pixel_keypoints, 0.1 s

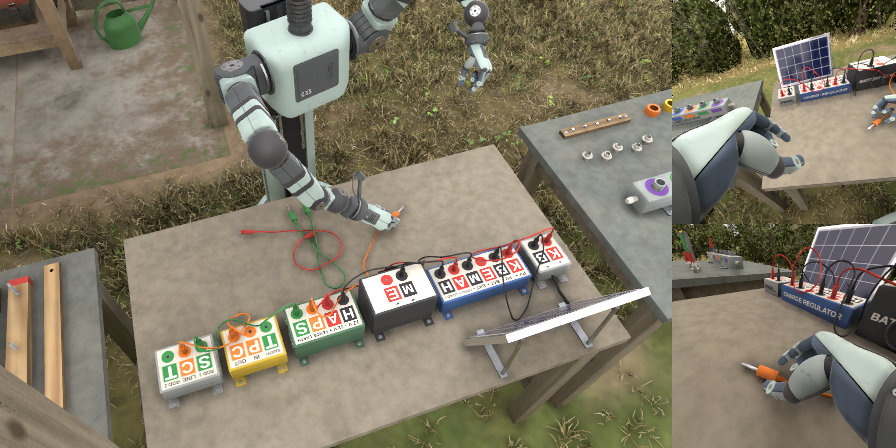R 161 -24 1513, 47 -2 88, 74 55 -39, 17, tips 13 19 104, 13 60 105, 5 36 62, -9 34 56. L 378 -397 1498, -42 78 47, -65 -62 45, 14, tips 13 -21 104, 13 -58 105, 5 -37 62, -8 -34 56. Base. Camera 1238, 0 -58 -81

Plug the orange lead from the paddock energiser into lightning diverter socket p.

R538488506549481507561494505t500500500i500500500m500500500r500500499 L652236500623289501634299499t500500500i500500500m500500500r500500500 B500500500
